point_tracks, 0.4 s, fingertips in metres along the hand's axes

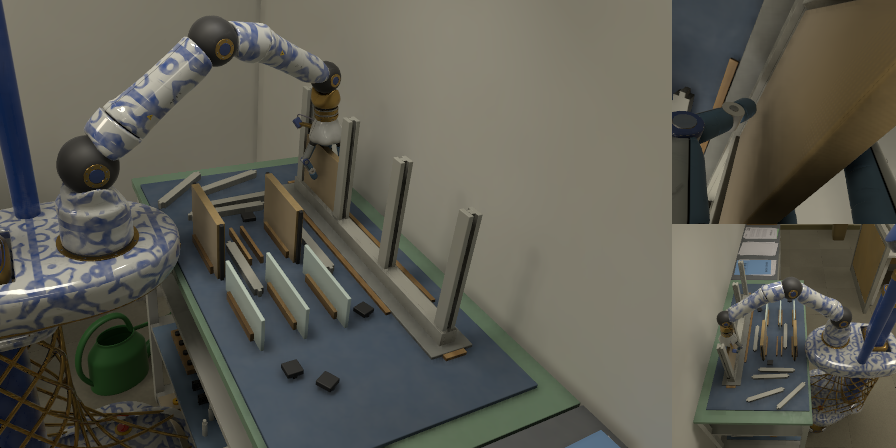R -22 -137 1572, 1 84 55, 89 -25 37, 32, tips 0 -37 146, 15 8 146, -15 8 146. Base. Camera 818, 9 -85 -51
0: (325.7, 127.4, 1.507)
1: (317.6, 172.4, 1.563)
2: (335.6, 168.0, 1.582)
3 thumb: (0.000, -0.037, 0.146)
4 index: (0.015, 0.008, 0.146)
5 middle: (-0.015, 0.008, 0.146)
base: (0.000, 0.000, 0.000)

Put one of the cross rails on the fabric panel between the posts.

0: (326.4, 119.4, 1.496)
1: (313.6, 166.2, 1.547)
2: (341.0, 159.5, 1.576)
3 thumb: (0.000, -0.042, 0.147)
4 index: (0.030, 0.018, 0.147)
5 middle: (-0.030, 0.018, 0.146)
